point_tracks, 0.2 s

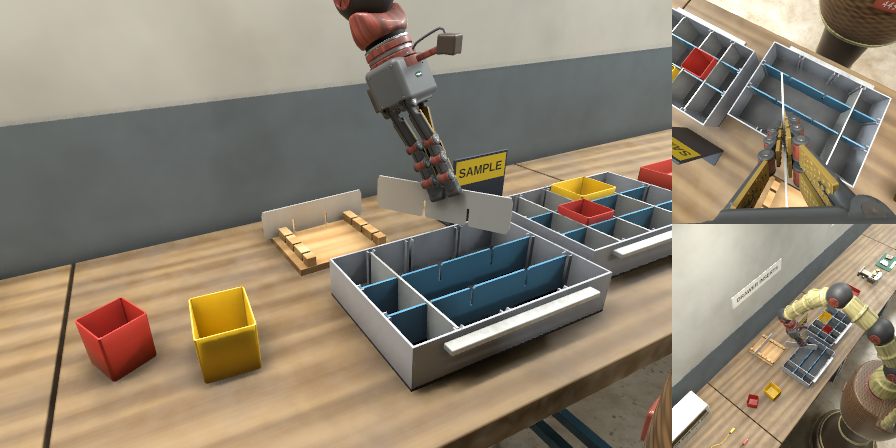R 151 -55 617, 41 90 15, -55 38 -74, 2. Camera 369, -5 -90 -43
0: (409.9, 102.7, 0.599)
1: (446.3, 181.2, 0.625)
2: (440.4, 186.2, 0.609)

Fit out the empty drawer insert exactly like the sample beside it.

0: (434.5, 103.2, 0.590)
1: (468.5, 185.2, 0.609)
2: (461.2, 189.5, 0.596)
